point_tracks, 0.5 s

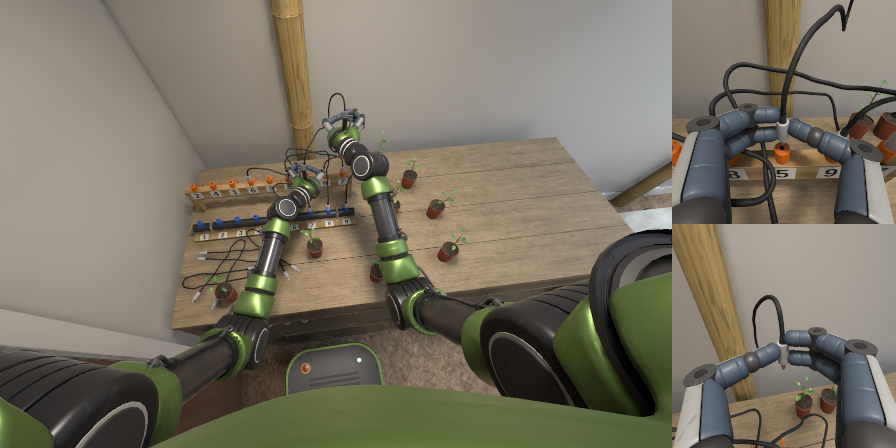R 27 -334 775, 5 -84 54, 100 1 -8, 4, tips 0 -12 127, 12 9 130, -12 10 130. L -106 -203 891, -10 -74 66, 99 -3 12, 5, tips 0 11 128, 12 -11 129, -12 -12 130. Base. Camera 1707, 0 -51 -86
0: (342.6, 138.9, 0.711)
1: (340.1, 112.6, 0.776)
2: (347.9, 112.4, 0.774)
3: (0.000, -0.012, 0.127)
4: (0.012, 0.009, 0.130)
5: (-0.012, 0.010, 0.130)
10: (305.4, 187.1, 0.811)
11: (308.1, 164.6, 0.892)
12: (300.8, 164.7, 0.889)
13: (0.000, 0.011, 0.128)
14: (0.012, -0.011, 0.129)
15: (-0.012, -0.012, 0.130)
base: (0.000, 0.000, 0.000)

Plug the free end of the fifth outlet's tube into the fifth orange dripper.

0: (342.6, 138.9, 0.711)
1: (340.7, 112.6, 0.776)
2: (347.3, 112.5, 0.775)
3: (0.000, -0.003, 0.122)
4: (0.012, 0.000, 0.126)
5: (-0.012, 0.001, 0.125)
10: (305.2, 188.4, 0.817)
11: (307.1, 165.3, 0.895)
12: (301.4, 165.4, 0.893)
13: (0.000, 0.002, 0.122)
14: (0.012, -0.003, 0.125)
15: (-0.012, -0.003, 0.126)
